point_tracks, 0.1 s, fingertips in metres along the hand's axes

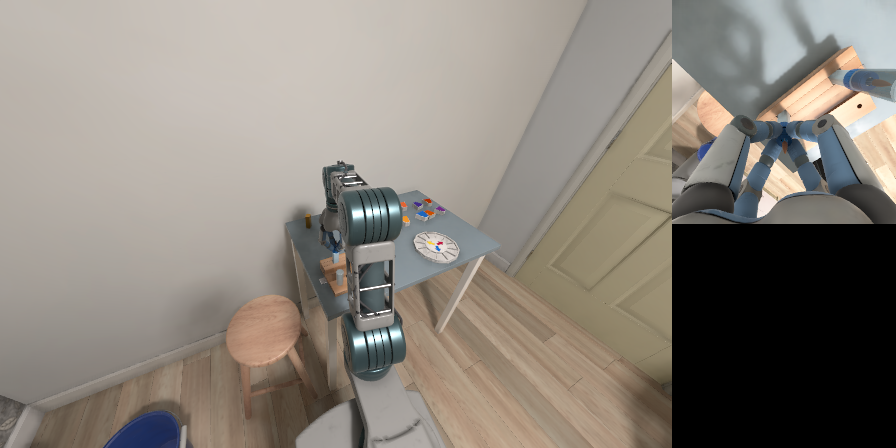R -1 75 806, 0 80 60, 51 52 -69, 15, tips 0 -16 157, 17 0 157, 0 18 157, -17 0 157. Base. Camera 671, 0 -80 -60
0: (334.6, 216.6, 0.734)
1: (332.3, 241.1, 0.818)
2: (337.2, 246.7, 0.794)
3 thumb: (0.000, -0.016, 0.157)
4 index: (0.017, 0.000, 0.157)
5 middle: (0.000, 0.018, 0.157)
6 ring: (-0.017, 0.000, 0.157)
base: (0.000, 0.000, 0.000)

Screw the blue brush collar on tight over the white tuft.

0: (334.6, 216.6, 0.734)
1: (332.3, 241.1, 0.818)
2: (337.1, 246.6, 0.795)
3 thumb: (0.000, -0.017, 0.157)
4 index: (0.018, 0.000, 0.157)
5 middle: (0.000, 0.019, 0.157)
6 ring: (-0.018, 0.000, 0.157)
